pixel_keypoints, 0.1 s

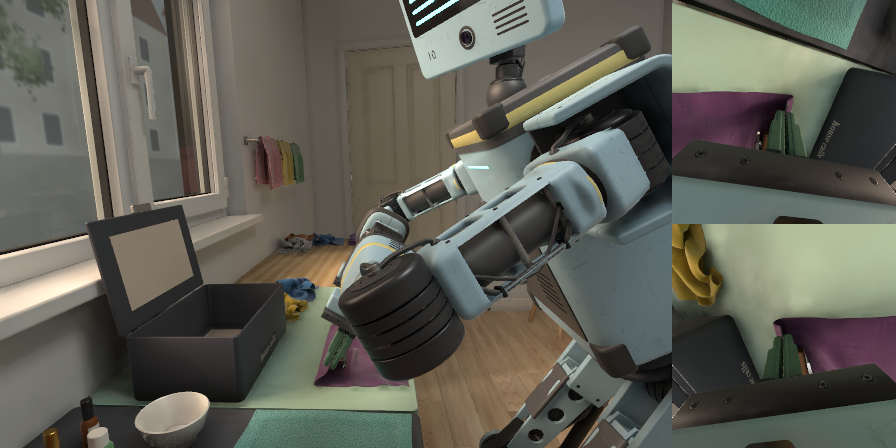R 11 221 939, -45 87 18, 88 47 -4, 2. L -8 251 742, -45 88 18, -88 -46 5, 2. Base. Camera 389, -5 -99 -14

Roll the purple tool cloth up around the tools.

R533579500505639500510644500 L532624500495699500503707500
